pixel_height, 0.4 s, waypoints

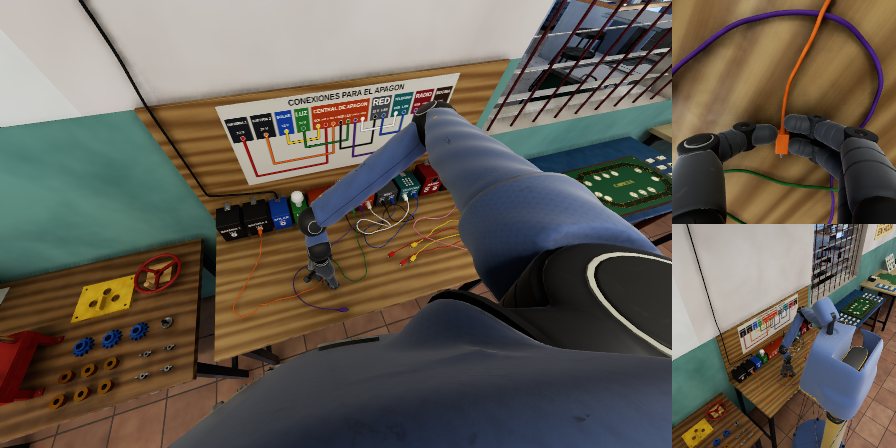R -51 883 355, 1 100 1, -72 0 69, 9, tips 0 -19 158, 15 9 159, -15 16 160. Base. Head -20 54. Camera 885, 0 81 58, 100 0 0

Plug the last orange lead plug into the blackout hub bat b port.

R323278000500500500491t500511495i500491496m500491496
